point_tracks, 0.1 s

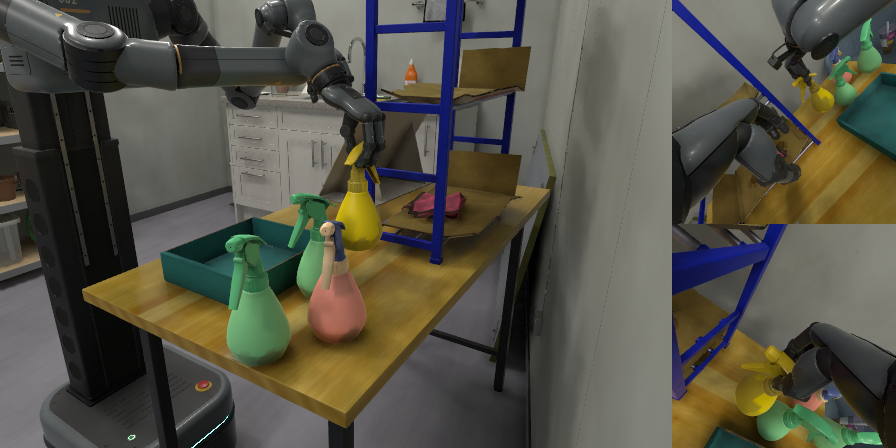R 50 -122 870, 1 94 34, 82 19 -54, 11, tips 17 31 123, 25 58 125, 6 58 124, -13 56 122. L -27 -292 1080, 5 95 29, -66 -19 73, 52, tips 17 -13 123, 27 -81 124, 6 -81 124, -16 -81 121. Base. Camera 413, -1 -94 -34
0: (362.7, 89.7, 0.829)
1: (355.0, 156.2, 0.878)
2: (369.2, 158.1, 0.862)
3: (0.017, 0.031, 0.123)
4: (0.025, 0.058, 0.125)
5: (0.006, 0.058, 0.124)
6: (-0.013, 0.056, 0.122)
10: (320.1, 39.5, 1.044)
11: (313.3, 95.6, 1.106)
12: (333.3, 95.4, 1.054)
13: (0.017, -0.013, 0.123)
14: (0.027, -0.081, 0.124)
15: (0.006, -0.081, 0.124)
16: (-0.016, -0.081, 0.121)
base: (0.000, 0.000, 0.000)

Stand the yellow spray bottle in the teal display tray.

0: (346.1, 70.4, 0.834)
1: (341.4, 137.9, 0.880)
2: (350.6, 138.8, 0.870)
3: (0.021, 0.064, 0.108)
4: (0.023, 0.037, 0.116)
5: (0.006, 0.048, 0.120)
6: (-0.013, 0.051, 0.120)
10: (319.8, 39.3, 1.044)
11: (313.0, 95.4, 1.106)
12: (333.1, 95.3, 1.053)
14: (0.026, -0.080, 0.124)
16: (-0.015, -0.081, 0.121)
